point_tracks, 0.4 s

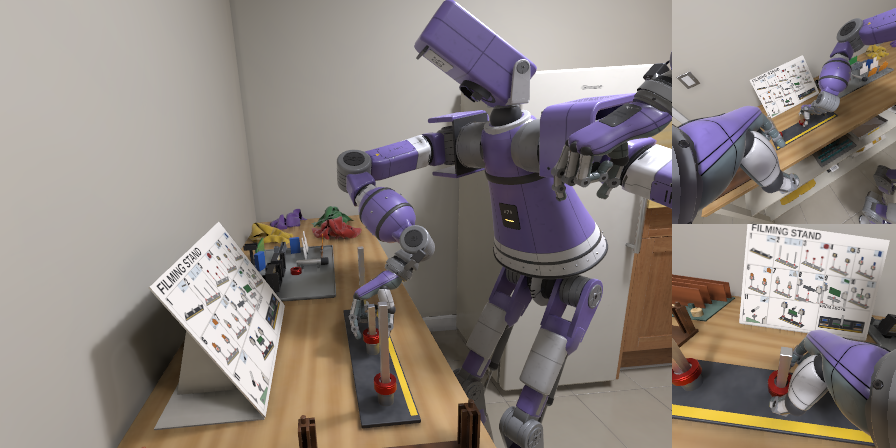R 77 235 788, -1 98 -19, -99 2 15, 27, tips 14 18 124, 15 76 126, 6 44 74, -10 40 66. L 388 -51 575, 8 87 49, 100 -5 -7, 29, tips 15 -16 124, 15 -78 125, 7 -43 74, -10 -40 66. Base. Camera 1283, -6 -97 -25
0: (370.0, 275.8, 0.811)
1: (381.6, 332.2, 0.784)
2: (359.8, 331.7, 0.791)
3: (0.014, 0.018, 0.124)
4: (0.015, 0.076, 0.126)
5: (0.006, 0.044, 0.074)
6: (-0.010, 0.040, 0.066)
10: (603.0, 113.1, 0.516)
11: (598.0, 189.8, 0.573)
12: (565.2, 191.5, 0.576)
13: (0.015, -0.016, 0.124)
14: (0.015, -0.078, 0.125)
15: (0.007, -0.043, 0.074)
16: (-0.010, -0.040, 0.066)
base: (0.000, 0.000, 0.000)

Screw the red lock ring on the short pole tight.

0: (365.0, 275.9, 0.812)
1: (376.5, 331.3, 0.788)
2: (364.2, 332.4, 0.787)
3: (0.015, 0.032, 0.122)
4: (0.016, 0.061, 0.123)
5: (0.006, 0.043, 0.072)
6: (-0.010, 0.040, 0.064)
10: (603.2, 113.1, 0.516)
11: (598.3, 189.8, 0.572)
12: (565.5, 191.5, 0.576)
13: (0.014, -0.015, 0.124)
16: (-0.010, -0.040, 0.065)
